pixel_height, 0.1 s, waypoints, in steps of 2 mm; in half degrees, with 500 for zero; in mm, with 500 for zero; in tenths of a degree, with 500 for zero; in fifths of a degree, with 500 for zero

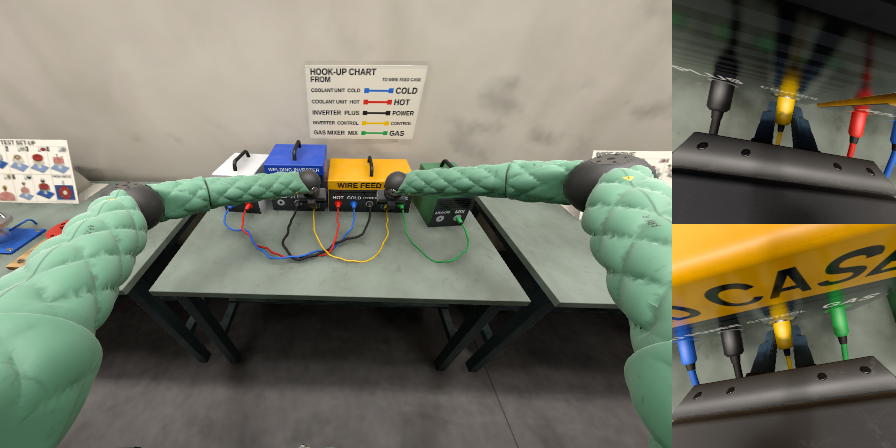R 225 617 835, 1 87 50, 100 0 -2, 22. L -97 617 845, 2 87 49, 100 0 -3, 22. Base. Head 3 40. Camera 1472, 0 65 76, 100 0 0

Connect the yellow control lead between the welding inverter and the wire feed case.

R385205428501500500478 L314204427501500500479 B500500500
